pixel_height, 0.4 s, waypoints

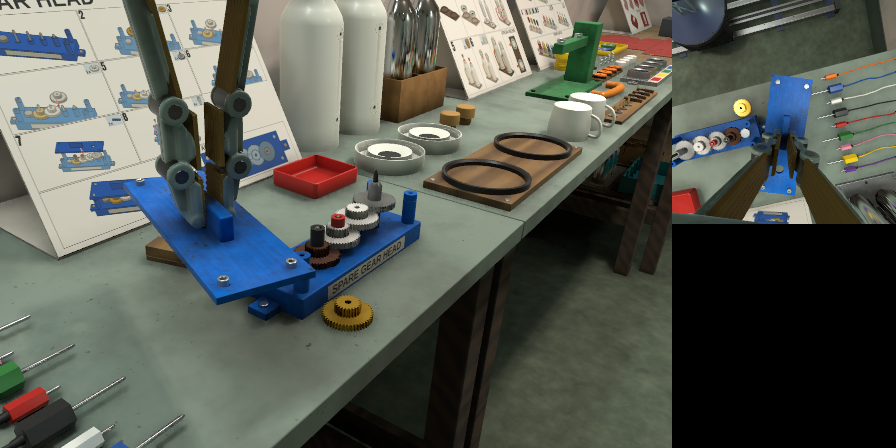R -98 191 459, 1 100 1, -85 1 -53, 11. Base. Camera 331, 2 42 91, 100 -4 0

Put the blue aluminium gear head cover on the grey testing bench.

R189249095500486501489 B500500500
